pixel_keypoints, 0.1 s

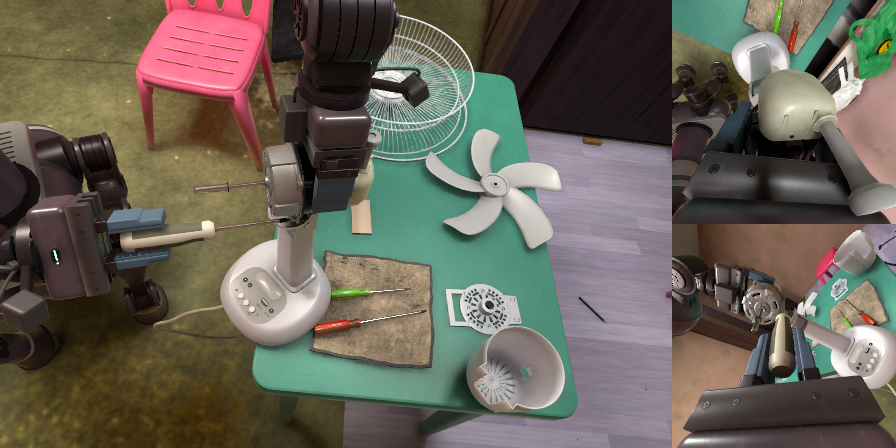R -191 12 461, 96 -13 24, 4 94 34, 25. L -17 -55 490, -14 70 70, 27 71 -65, 74. Camera 1447, 10 -51 -86

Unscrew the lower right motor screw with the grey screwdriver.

R199536502323499511327525493 L497276496490464501472391489
